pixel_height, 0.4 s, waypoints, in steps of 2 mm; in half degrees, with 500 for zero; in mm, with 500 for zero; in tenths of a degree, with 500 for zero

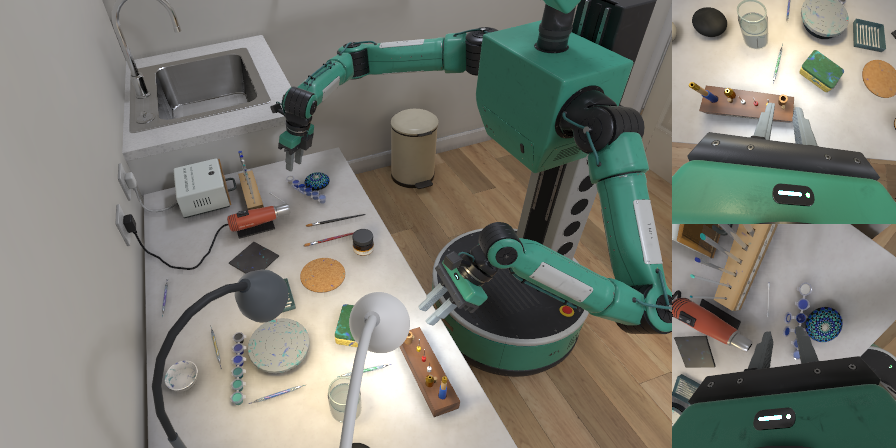R -192 819 1179, -22 97 6, 52 7 85, 34. L 131 832 617, -65 74 -18, -26 0 96, 28. Base. Camera 1697, -5 67 74, 100 8 0

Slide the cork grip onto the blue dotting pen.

R311151453507474522500 L425321418501500497500 B500500500
